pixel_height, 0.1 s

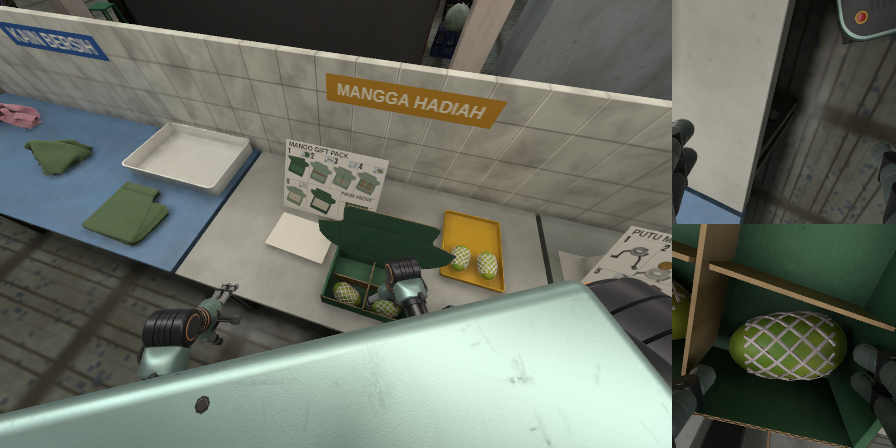R 170 774 167, 1 99 -13, 100 0 8, 103, tips 0 -61 146, 12 59 147, -12 59 147. L -319 686 124, -6 96 28, -10 28 -96, 126, tips 0 75 145, 12 -74 147, -12 -74 147. Base. Head -12 58. Camera 854, 0 85 53, 100 0 0

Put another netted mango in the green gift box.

R392302123499499500520t500491499i500510500m500513498 L224312167m500500500 B500500500
